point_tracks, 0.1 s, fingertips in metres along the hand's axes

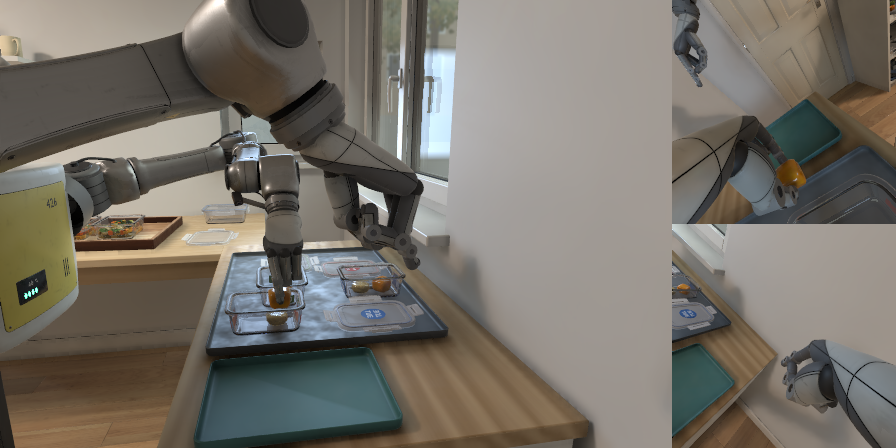R 30 45 414, 0 97 22, 92 -8 37, 0, tips 27 85 103, 31 114 134, 5 43 70, -11 40 63. L -105 124 770, 1 98 22, -20 -21 96, 19, tips 14 -25 134, 16 -73 135, 7 -47 73, -11 -45 65. Base. Camera 402, 0 -98 -22
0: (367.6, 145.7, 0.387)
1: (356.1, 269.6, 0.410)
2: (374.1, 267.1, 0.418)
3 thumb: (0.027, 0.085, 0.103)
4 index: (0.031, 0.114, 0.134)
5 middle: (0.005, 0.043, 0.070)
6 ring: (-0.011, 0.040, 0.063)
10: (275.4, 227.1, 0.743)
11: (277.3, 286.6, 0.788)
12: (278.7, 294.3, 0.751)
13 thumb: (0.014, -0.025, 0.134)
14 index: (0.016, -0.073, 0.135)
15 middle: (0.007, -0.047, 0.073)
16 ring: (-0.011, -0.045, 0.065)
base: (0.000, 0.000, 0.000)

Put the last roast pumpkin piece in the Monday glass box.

0: (367.6, 145.6, 0.388)
1: (356.2, 269.5, 0.411)
2: (374.2, 267.0, 0.418)
3 thumb: (0.027, 0.086, 0.102)
4 index: (0.031, 0.119, 0.131)
5 middle: (0.006, 0.043, 0.069)
6 ring: (-0.010, 0.040, 0.064)
10: (266.9, 222.8, 0.763)
11: (269.7, 282.2, 0.802)
12: (268.1, 286.9, 0.778)
13 thumb: (0.014, -0.030, 0.133)
14 index: (0.016, -0.068, 0.134)
